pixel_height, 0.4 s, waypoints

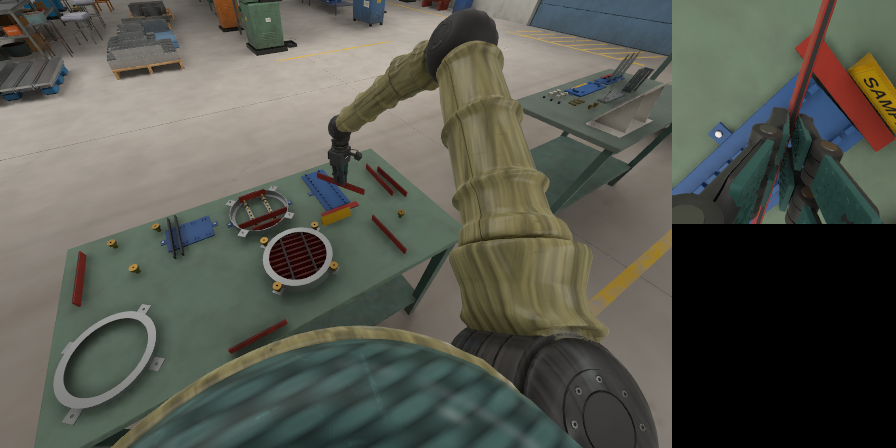R 18 673 831, 1 100 -1, -50 0 -87, 5. Base. Camera 776, 0 76 65, 100 0 0

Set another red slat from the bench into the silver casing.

R305186103500449501495 B500500500
